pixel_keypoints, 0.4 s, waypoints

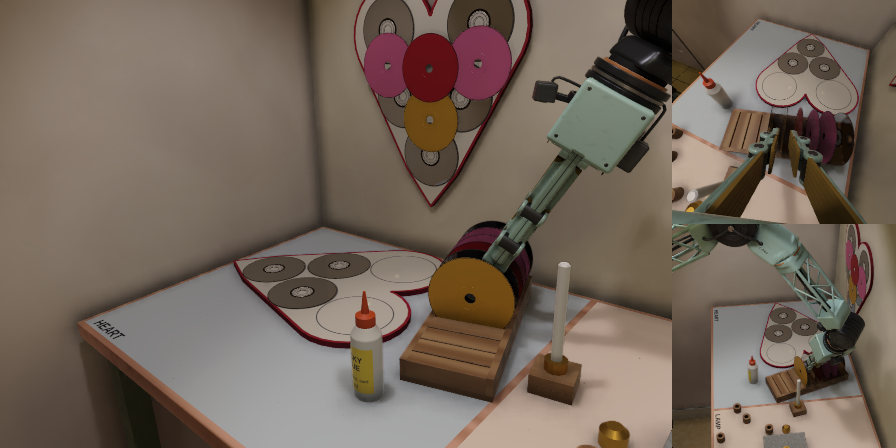R 230 35 715, -41 78 48, 46 -28 84, 20. Camera 411, -6 -94 -32

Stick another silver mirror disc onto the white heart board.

R715437503661547515665539491
